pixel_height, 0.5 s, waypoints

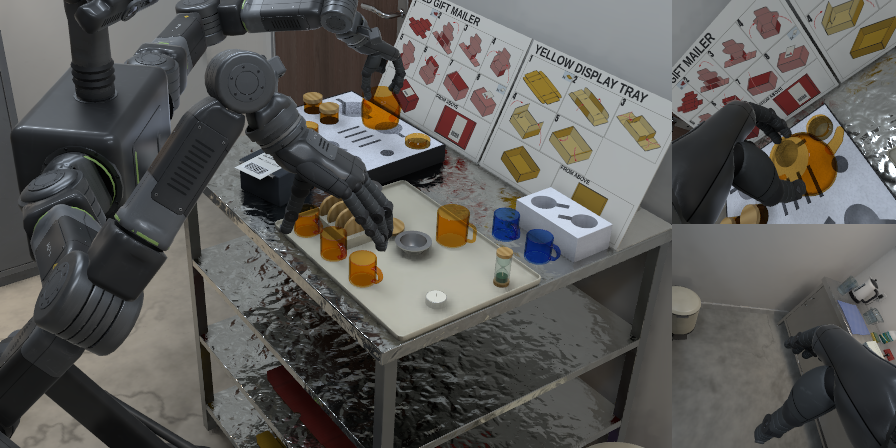R 0 621 977, 0 100 0, 99 0 -13, 96, tips 15 -12 123, 21 106 124, 4 106 125, -13 107 122, -28 104 102. L 103 853 1904, 0 100 0, -83 0 -56, 54, tips 15 -10 124, 24 -79 126, 6 -80 125, -10 -42 57, -22 -41 51. Base. Camera 1036, 0 53 85, 100 0 0

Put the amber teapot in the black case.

R333227415500500500500 L364067183500498500485t501477497i499511499m499512497r500500500l500500500 B500500500
